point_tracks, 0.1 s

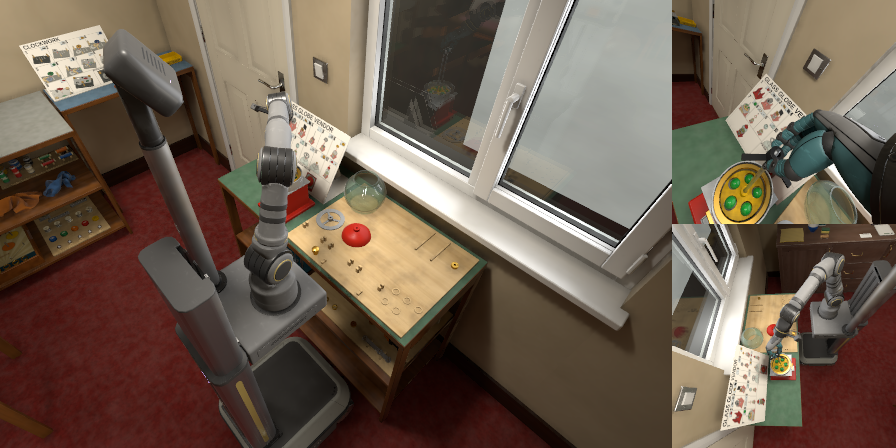R -192 -322 1329, -29 56 78, 38 -68 63, 13, tips 13 23 105, 21 49 106, 6 48 105. Base. Camera 1920, 0 -68 -74
0: (286.4, 102.3, 1.235)
1: (277.5, 132.6, 1.318)
2: (282.0, 127.6, 1.339)
3: (0.013, 0.023, 0.105)
4: (0.021, 0.049, 0.106)
5: (0.006, 0.048, 0.105)
base: (0.000, 0.000, 0.000)

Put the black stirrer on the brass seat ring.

0: (287.8, 107.8, 1.247)
1: (279.0, 135.9, 1.335)
2: (281.7, 132.8, 1.347)
3: (0.013, 0.032, 0.103)
4: (0.019, 0.044, 0.104)
5: (0.005, 0.045, 0.104)
